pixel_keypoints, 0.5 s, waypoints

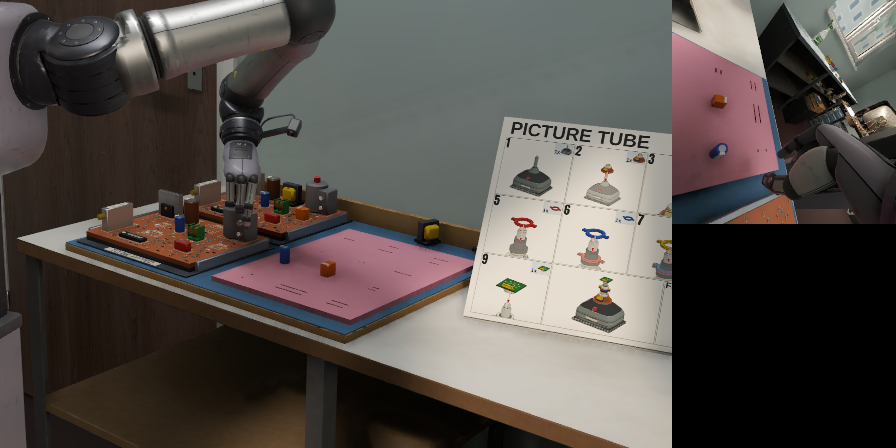R -134 -10 1614, -4 96 26, 5 27 -96, 14, tips 13 21 105, 12 59 106, 6 36 61, -8 33 55. Base. Camera 550, 3 -96 -28

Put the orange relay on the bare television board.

R479395482468508482486517485t500500500i500500499m500500501r500500500 B500500500
